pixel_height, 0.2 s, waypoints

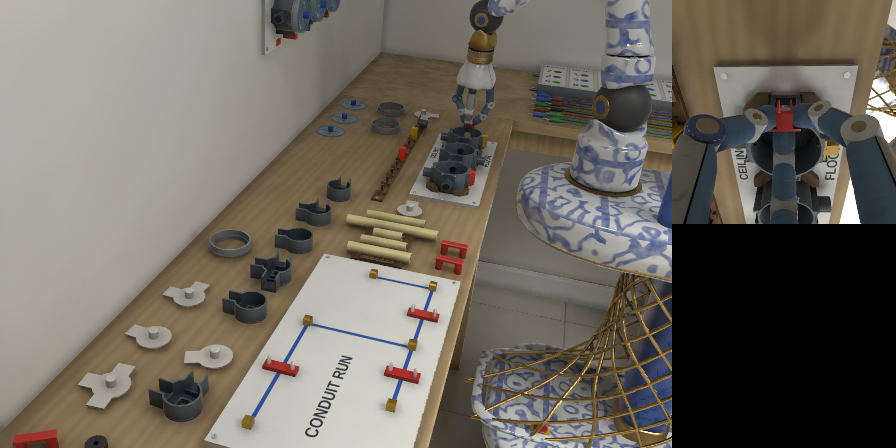R 351 587 1598, 0 100 8, 66 5 -75, 6, tips 0 -12 146, 12 6 146, -6 3 145. Base. Camera 655, 2 49 87, 100 -5 0

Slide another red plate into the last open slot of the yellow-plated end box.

R469119066500500499494t500504498i495497498m504498498 B500499500
